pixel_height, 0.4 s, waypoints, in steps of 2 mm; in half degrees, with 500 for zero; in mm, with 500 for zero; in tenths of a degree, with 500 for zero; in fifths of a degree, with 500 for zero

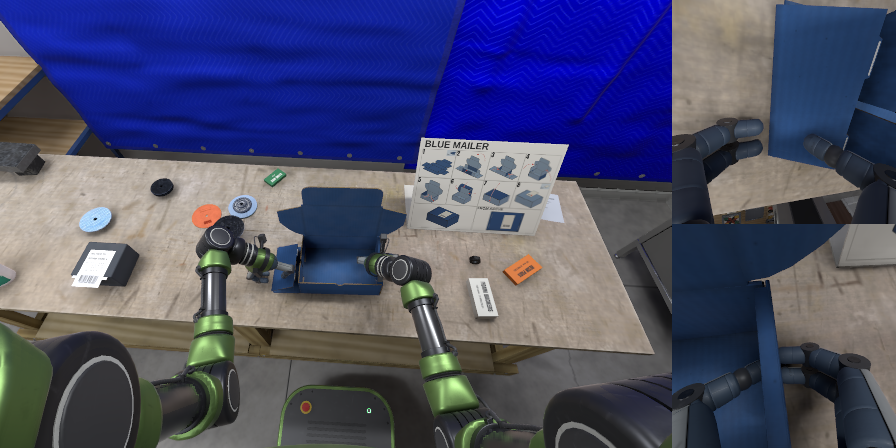R 139 877 435, 14 82 56, 99 -10 -9, 4, tips 0 -19 128, 12 2 128, -12 2 128. L -179 875 371, 23 97 0, 97 -23 -3, 39, tips 0 28 129, 12 -28 131, -12 -28 130. Base. Head 3 57. Camera 1792, 0 84 54, 100 0 0

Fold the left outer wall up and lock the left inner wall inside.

R379260451505501498496t500515491i500493495m500492495 L281278453500500501502t500503501i500500500m500500500 B500500500
